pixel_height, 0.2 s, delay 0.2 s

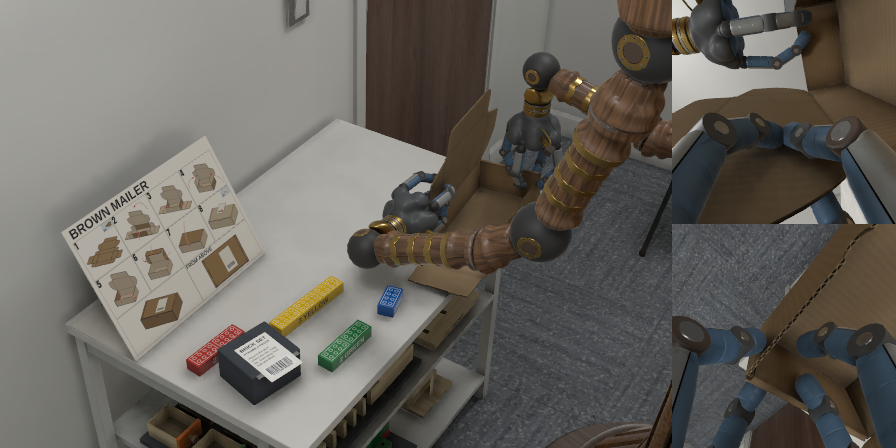R 439 1361 1980, 0 100 0, -80 0 60, 43, tips 0 -34 178, 28 0 178, 0 29 178, -35 -1 179. L 226 1314 1861, 62 4 78, 45 80 -40, 6, tips 0 10 177, 12 -1 175, -1 -15 176, -13 -1 176. Base. Camera 1445, -1 60 80, 100 1 0

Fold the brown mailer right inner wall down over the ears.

R527177081500500500499t500501499i500500500m500500500r501500500 L442190130500500500494t501493495i495500496m506505498r504508498 B500500500
